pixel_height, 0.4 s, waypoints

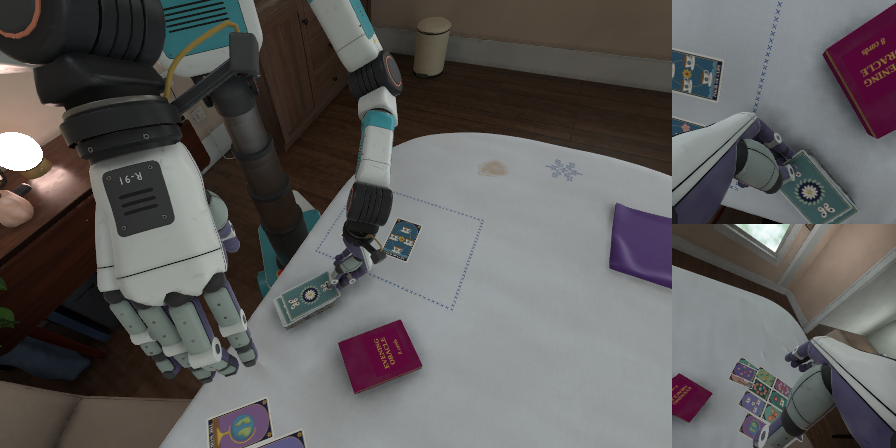R -116 245 113, 0 100 0, 27 0 -96, 93, tips 15 -10 122, 21 103 119, 4 105 123, -13 105 119, -28 101 98. L -69 627 302, -74 56 -38, -50 -83 -25, 1, tips 15 -39 123, 24 -56 121, 7 -54 123, -9 -31 79, -18 -32 70. Camera 659, -8 80 59, 99 10 0

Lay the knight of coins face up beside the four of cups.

R233292414 L333282036500500500499t502487494i499505498m499504497r500501496l501501497
